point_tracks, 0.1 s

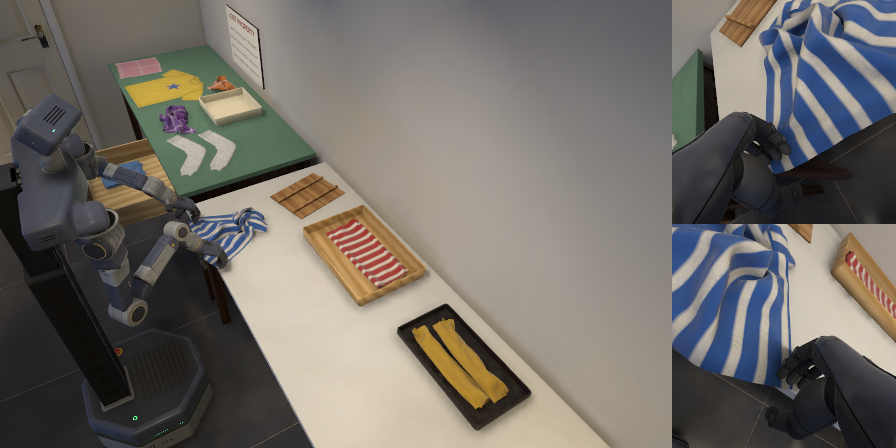R -479 155 1850, -7 80 59, 86 -25 44, 36, tips 15 22 124, 21 72 125, 4 72 125, -13 73 121, -28 74 109. L -627 -7 2034, -11 75 65, -86 25 -45, 36, tips 15 -21 124, 21 -72 125, 4 -72 126, -13 -73 122, -28 -75 109. Base. Camera 2159, 0 -75 -66
0: (208.4, 238.8, 1.779)
1: (204.0, 265.2, 1.838)
2: (218.1, 261.1, 1.863)
3: (0.015, 0.022, 0.124)
4: (0.021, 0.072, 0.125)
5: (0.004, 0.072, 0.125)
6: (-0.013, 0.073, 0.121)
7: (-0.028, 0.074, 0.109)
10: (184.8, 199.1, 1.956)
11: (180.7, 223.0, 2.021)
12: (193.8, 219.7, 2.046)
13: (0.015, -0.021, 0.124)
14: (0.021, -0.072, 0.125)
15: (0.004, -0.072, 0.126)
16: (-0.013, -0.073, 0.122)
17: (-0.028, -0.075, 0.109)
base: (0.000, 0.000, 0.000)

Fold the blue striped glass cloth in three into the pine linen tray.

0: (207.5, 240.3, 1.777)
1: (202.9, 266.7, 1.836)
2: (217.1, 262.8, 1.859)
4: (0.021, 0.073, 0.126)
6: (-0.013, 0.072, 0.121)
10: (184.7, 199.4, 1.957)
11: (180.4, 223.3, 2.022)
12: (193.7, 220.0, 2.047)
14: (0.021, -0.073, 0.126)
16: (-0.013, -0.073, 0.121)
17: (-0.027, -0.075, 0.109)
